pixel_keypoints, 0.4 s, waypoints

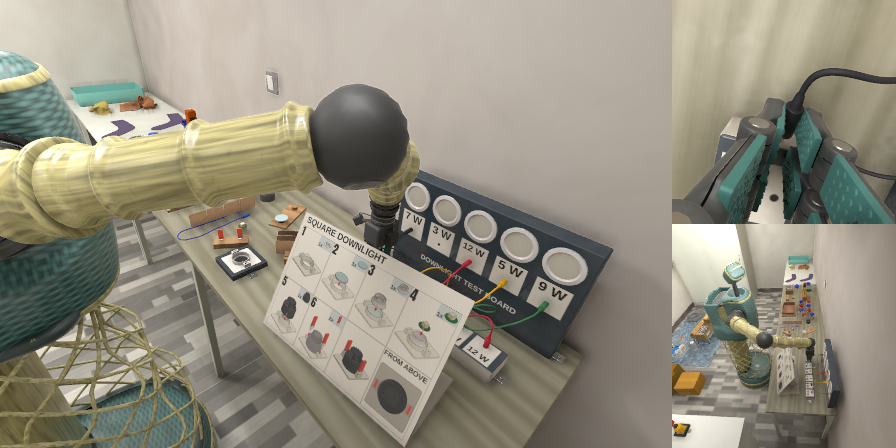R 115 116 991, -4 85 53, 77 -31 56, 11. Base. Camera 685, 4 -85 -53

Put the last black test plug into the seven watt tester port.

R547512496540567499544563494 B500500500
